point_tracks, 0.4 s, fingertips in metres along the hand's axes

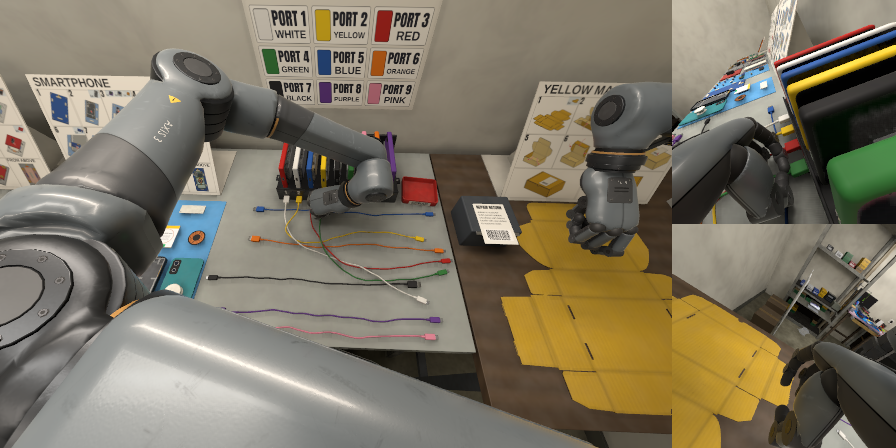R 464 24 477, 9 53 84, -11 85 -52, 13, tips 17 26 108, 26 67 109, 6 44 75, -13 40 67. L -35 -45 706, -6 27 96, 99 -6 8, 0, tips 17 -39 108, 24 -50 109, 6 -44 66, -13 -41 58. Base. Head 18 58. Camera 581, 0 -54 -84
0: (636.2, 196.3, 0.376)
1: (574.7, 228.0, 0.485)
2: (581.6, 243.1, 0.468)
3 thumb: (0.017, 0.026, 0.108)
4 index: (0.026, 0.067, 0.109)
5 middle: (0.006, 0.044, 0.075)
6 ring: (-0.013, 0.040, 0.067)
10: (323.0, 190.4, 0.591)
11: (326.0, 206.8, 0.707)
12: (318.9, 207.2, 0.705)
13 thumb: (0.017, -0.039, 0.108)
14 index: (0.024, -0.050, 0.109)
15 middle: (0.006, -0.044, 0.066)
16 ring: (-0.013, -0.041, 0.058)
base: (0.000, 0.000, 0.000)
head: (0.318, 1.005)

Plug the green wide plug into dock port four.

0: (634.2, 195.2, 0.379)
1: (573.5, 227.2, 0.488)
2: (580.4, 242.1, 0.471)
3 thumb: (0.017, 0.026, 0.107)
10: (322.5, 190.2, 0.591)
11: (326.5, 206.5, 0.707)
12: (317.5, 207.0, 0.705)
13 thumb: (0.017, -0.028, 0.109)
14 index: (0.025, -0.064, 0.109)
15 middle: (0.006, -0.044, 0.071)
16 ring: (-0.013, -0.041, 0.065)
base: (0.000, 0.000, -0.001)
head: (0.319, 1.005)
